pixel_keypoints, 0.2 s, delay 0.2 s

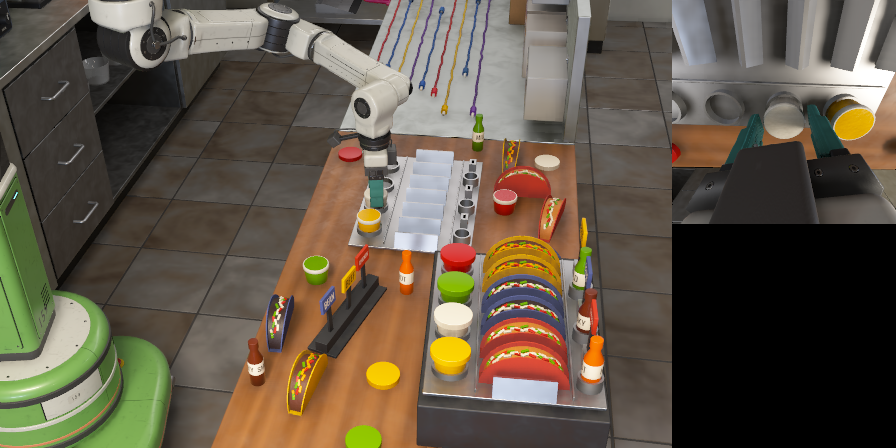R 88 -69 1930, 5 82 57, 2 57 -82, 61. Base. Camera 1917, -4 -82 -57

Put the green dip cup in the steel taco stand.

R530367476
